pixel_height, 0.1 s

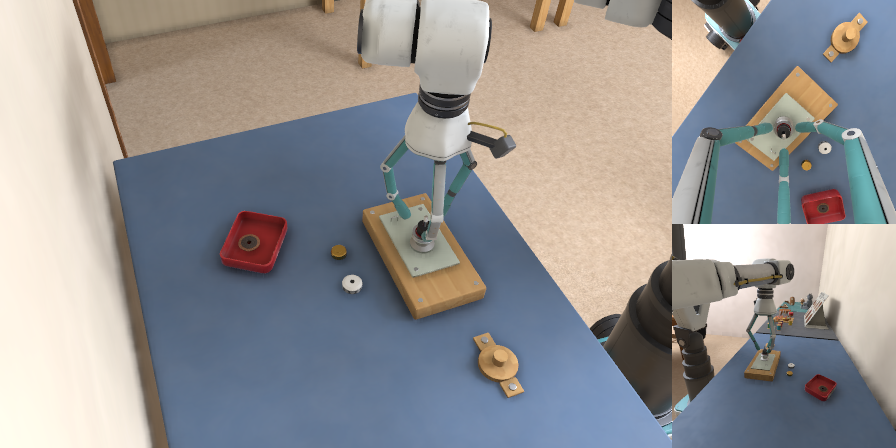R 127 672 611, 0 100 0, -85 0 -52, 41, tips 0 -27 199, 23 13 199, -24 14 199. Camera 759, 0 75 67, 100 0 0

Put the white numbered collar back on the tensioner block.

R419205120t500500500i500500500m500500500
